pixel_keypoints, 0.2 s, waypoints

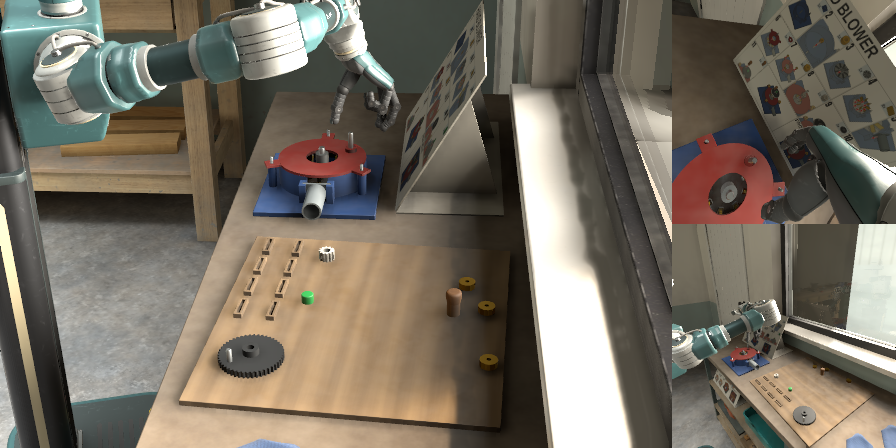R 43 -190 1977, -22 91 35, 91 6 42, 79, tips 15 -1 124, 23 92 126, 6 94 125, -10 41 66, -21 39 60. Base. Camera 906, -3 -88 -47

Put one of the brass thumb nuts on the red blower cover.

R551245474514338475553346472t500512500i500489500m500488500r500500500l500500500 B500500500
